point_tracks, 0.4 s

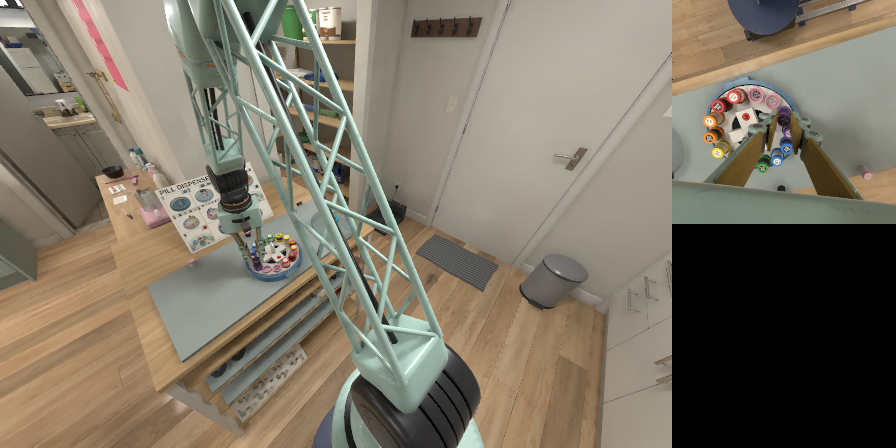R -304 125 845, 0 77 63, -93 24 -28, 25. Base. Camera 746, 0 -77 -64
0: (246.4, 232.4, 0.769)
1: (260.4, 254.5, 0.852)
2: (248.2, 257.8, 0.839)
base: (0.000, 0.000, 0.000)

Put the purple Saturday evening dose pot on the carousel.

0: (246.9, 234.8, 0.776)
1: (260.2, 256.7, 0.858)
2: (249.3, 259.6, 0.846)
